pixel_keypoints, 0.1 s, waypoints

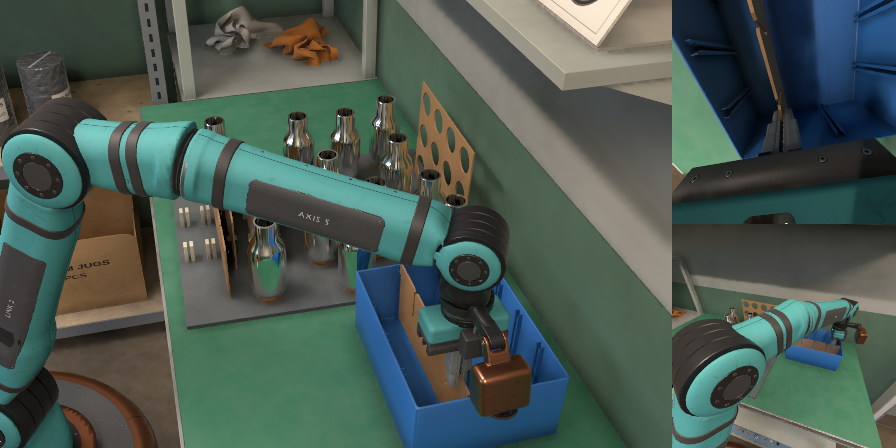R 167 210 1113, 0 81 59, 97 -15 21, 2. Base. Camera 937, 0 -81 -59

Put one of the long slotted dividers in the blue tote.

R626634505607733503630726505 B500500500
